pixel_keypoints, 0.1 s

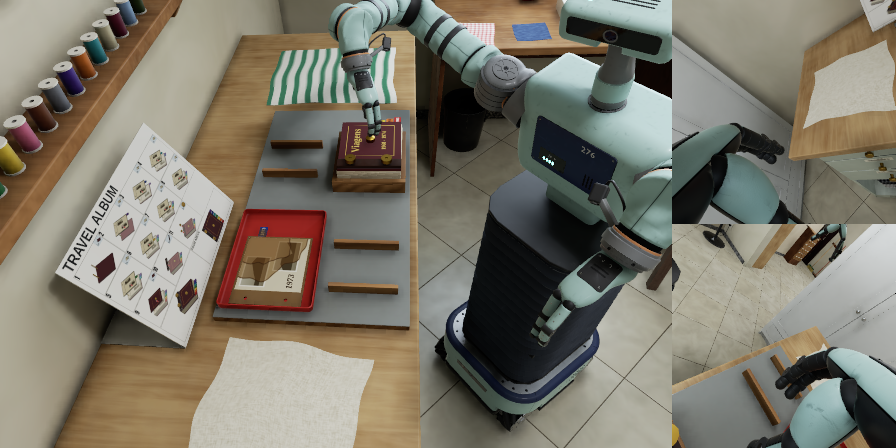R 74 -222 1053, 8 65 75, 19 73 -65, 50, tips 13 8 105, 20 70 105, 6 71 105. L 309 124 651, 8 66 75, 82 -47 32, 81, tips 13 10 103, 18 -89 104, 3 -90 105. Base. Camera 1798, -8 -66 -75

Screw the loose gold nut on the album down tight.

R533271490531330491538358490t500500500i500500500m499501500 L753556500749606500700664500
